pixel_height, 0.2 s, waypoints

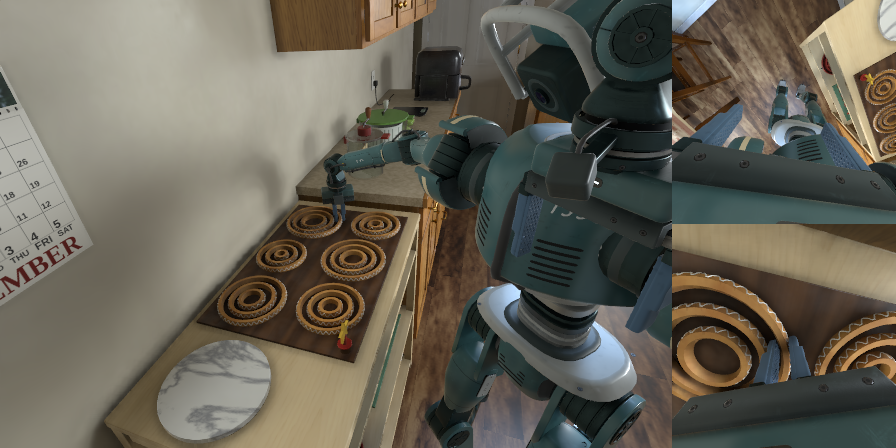R -38 694 1160, 1 100 0, 100 -1 9, 15. L 210 244 273, 0 100 0, -43 0 90, 110. Base. Camera 715, -4 53 85, 100 7 0

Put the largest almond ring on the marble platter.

R338211047500499501495 L574274470 B500500500
